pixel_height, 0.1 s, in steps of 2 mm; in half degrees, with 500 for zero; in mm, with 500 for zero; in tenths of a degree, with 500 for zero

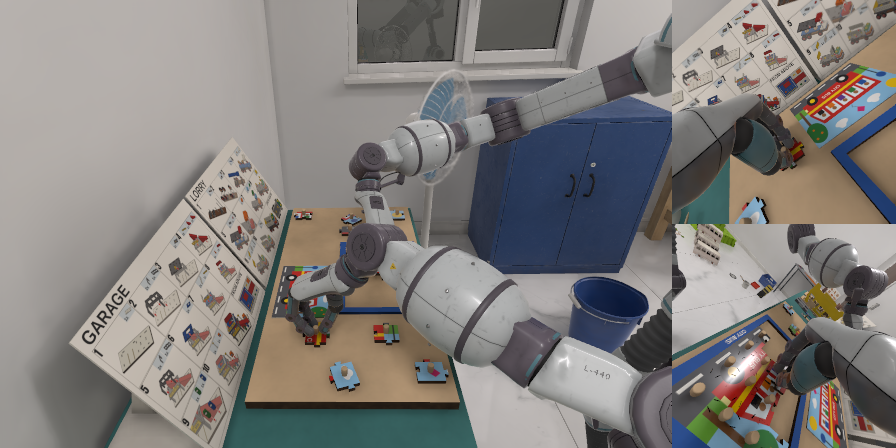R 78 593 848, -15 97 -18, 18 -15 -97, 0, tips 21 48 154, 34 67 155, 9 68 155. L -59 601 629, -3 100 1, 99 4 -17, 5, tips 22 -44 153, 34 -68 154, 9 -71 154. Base. Camera 1451, -2 50 87, 100 3 0

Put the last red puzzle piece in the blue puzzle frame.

R373259428502500498500t501507498i499496499m500496498 L316324425500500500495t500499500i500504500m500505500 B500500500
